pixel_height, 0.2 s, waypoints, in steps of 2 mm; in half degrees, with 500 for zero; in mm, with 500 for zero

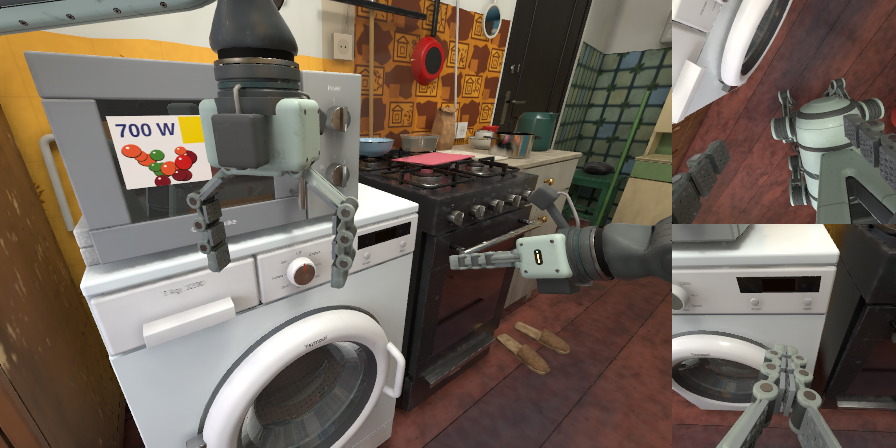R 213 244 420, -51 48 71, 86 22 46, 0. L -59 157 246, 0 100 0, 98 0 -22, 116. Camera 1052, 0 38 92, 100 0 0

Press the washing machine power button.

R446264399517492506500 L276273448
